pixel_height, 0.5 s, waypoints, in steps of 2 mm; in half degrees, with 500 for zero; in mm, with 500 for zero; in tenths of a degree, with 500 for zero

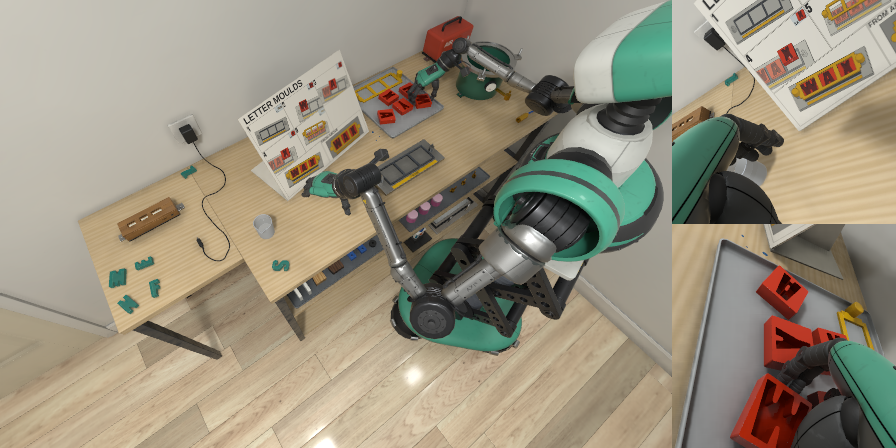R 331 891 1050, 1 100 0, -98 1 -20, 59, tips 15 9 125, 23 83 125, 7 83 125, -10 40 66, -21 39 59. L -23 742 484, 0 100 0, 77 0 -64, 96, tips 15 12 123, 21 -106 124, 4 -106 125, -13 -107 122, -28 -104 102. Base. Camera 1713, -1 88 48, 100 1 0

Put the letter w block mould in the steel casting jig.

R421098411500500500482t501513499i500494500m500493499r500500497l501500497
